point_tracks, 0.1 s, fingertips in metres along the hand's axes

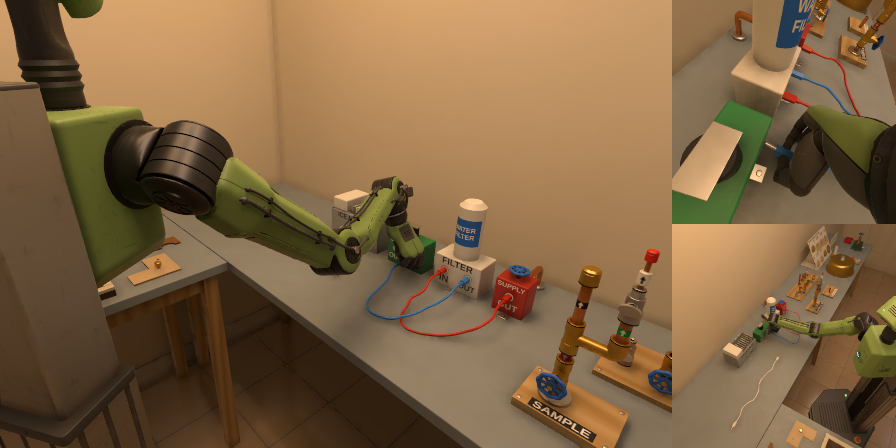R 193 110 1070, -5 70 71, 57 61 -56, 3, tips 18 34 106, 18 58 108, 7 46 62, -10 43 55. Base. Camera 567, 0 -92 -40
0: (413.1, 233.3, 0.985)
1: (401.8, 260.2, 1.076)
2: (407.3, 265.6, 1.063)
3 thumb: (0.018, 0.034, 0.106)
4 index: (0.018, 0.058, 0.108)
5 middle: (0.007, 0.046, 0.062)
6 ring: (-0.010, 0.043, 0.055)
base: (0.000, 0.000, 0.000)

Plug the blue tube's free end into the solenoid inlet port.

0: (414.0, 232.8, 0.987)
1: (403.1, 260.0, 1.078)
2: (407.9, 264.8, 1.067)
3 thumb: (0.019, 0.041, 0.102)
4 index: (0.019, 0.049, 0.104)
